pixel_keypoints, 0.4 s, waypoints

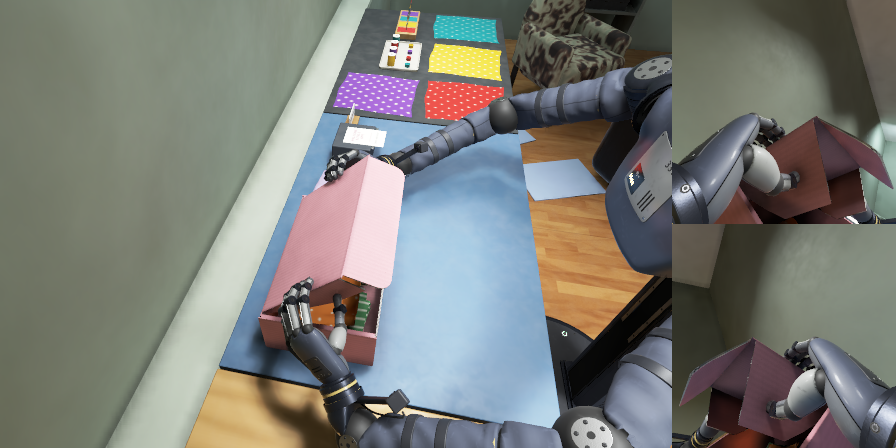R 34 -84 893, -29 68 -68, -72 -62 -31, 63, tips 15 8 125, 21 85 125, 4 86 125, -13 87 121, -28 88 109. L -23 117 703, 7 -77 63, 77 44 46, 49, tips 14 -15 124, 22 -79 125, 5 -80 126, -13 -84 122, -27 -82 109. Base. Camera 1588, -1 -68 -73

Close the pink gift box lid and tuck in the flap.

R532401510530466511508430508t501501499i500499500m500499500r500498501l500499500 L485715513504622512477599511t500499500i500501500m500503499r500500500l500500500 B500500500
